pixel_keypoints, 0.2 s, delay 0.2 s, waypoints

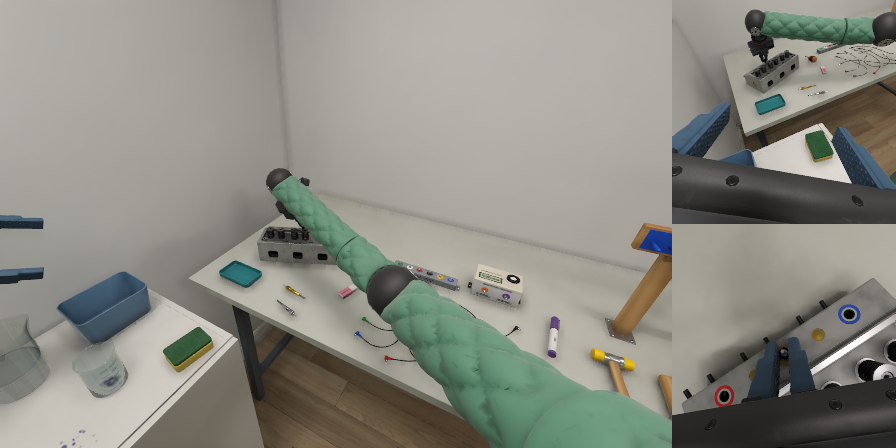R -118 -3 1080, 26 61 75, 89 15 -43, 11. L -533 41 527, 69 3 72, 51 69 -51, 110. Camera 635, 1 -86 -51

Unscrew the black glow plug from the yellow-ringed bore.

R460466493464498495469497505 L112536500199576500200495500
